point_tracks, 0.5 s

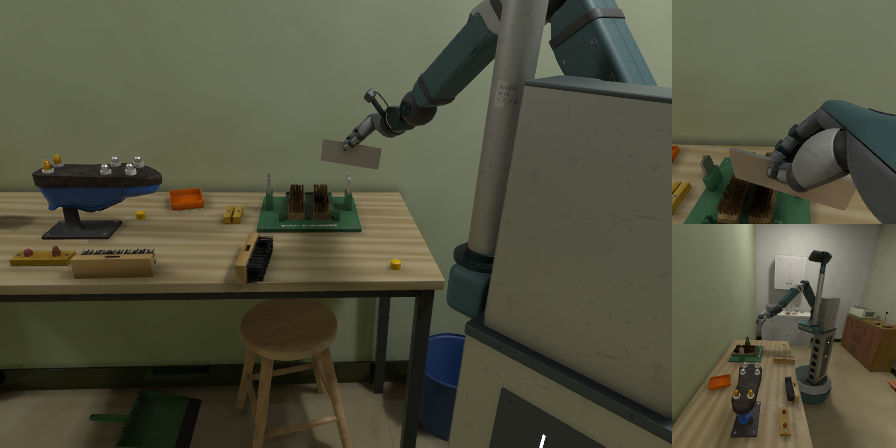R 31 -195 1182, -72 54 43, 17 -47 87, 0, tips 15 39 124, 21 53 125, 4 54 125. Base. Camera 522, 2 -91 -40
0: (384.9, 112.8, 1.130)
1: (346.9, 145.3, 1.173)
2: (348.1, 142.6, 1.190)
3: (0.015, 0.039, 0.124)
4: (0.021, 0.053, 0.125)
5: (0.004, 0.054, 0.125)
base: (0.000, 0.000, 0.000)

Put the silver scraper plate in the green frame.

0: (348.0, 147.6, 1.177)
1: (313.7, 179.8, 1.216)
2: (314.3, 176.3, 1.233)
3: (0.017, 0.054, 0.118)
4: (0.020, 0.045, 0.121)
5: (0.005, 0.048, 0.122)
